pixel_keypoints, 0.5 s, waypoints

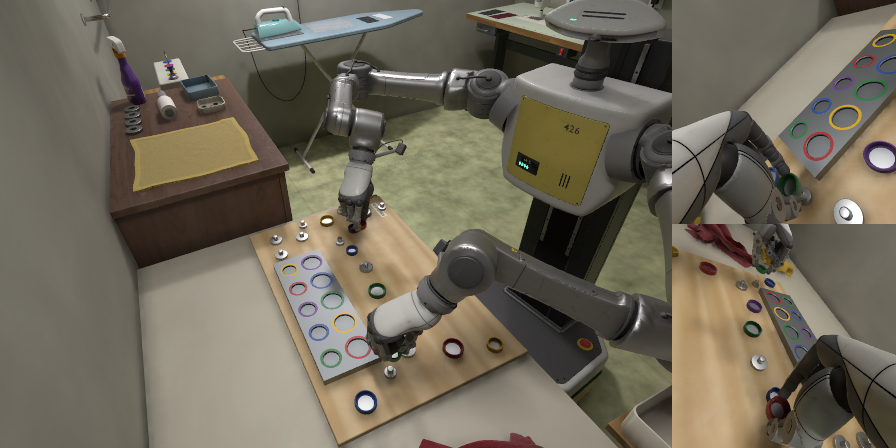R 62 -5 1015, 8 78 63, -41 60 -69, 13, tips 15 29 134, 16 70 135, 7 47 72, -10 44 63. L 100 223 725, 7 78 62, 99 -15 7, 14, tips 15 -28 134, 16 -69 135, 7 -47 71, -11 -45 62. Base. Camera 713, -7 -78 -62

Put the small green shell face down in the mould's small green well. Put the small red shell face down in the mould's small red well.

R487471429494529430489537439t501510497i501490497m500501496r499501497 L518614517527679514515679518t501489497i502510497m500499497r500499499 B500500500
